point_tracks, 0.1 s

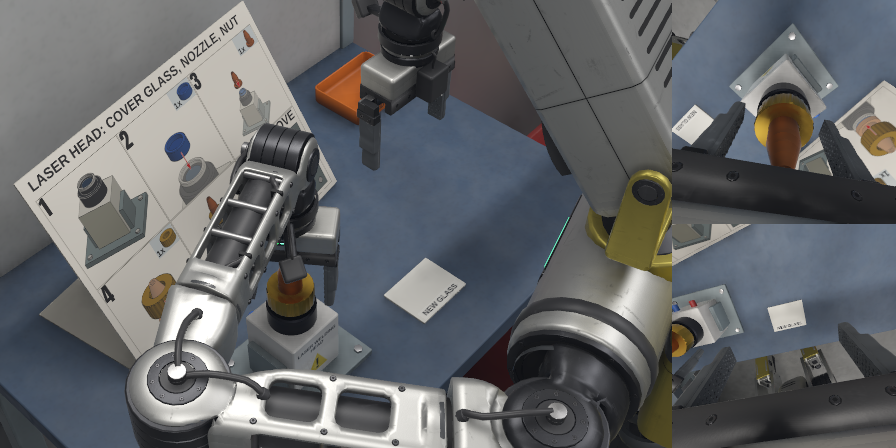R 81 -109 1181, 1 68 73, 68 -54 50, 110. L -53 76 1155, 0 68 73, -99 -8 8, 80. Base. Camera 1039, 0 -68 -73
0: (408.3, 49.1, 1.093)
1: (367.4, 159.2, 1.148)
2: (438.1, 104.9, 1.213)
10: (285.4, 217.3, 1.068)
11: (246.9, 285.1, 1.159)
12: (332.4, 292.3, 1.151)
base: (0.000, 0.000, 0.000)

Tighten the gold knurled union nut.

0: (408.3, 49.0, 1.093)
1: (367.4, 159.2, 1.148)
2: (438.2, 104.9, 1.213)
10: (284.6, 203.7, 1.052)
11: (245.6, 273.3, 1.144)
12: (332.3, 280.7, 1.136)
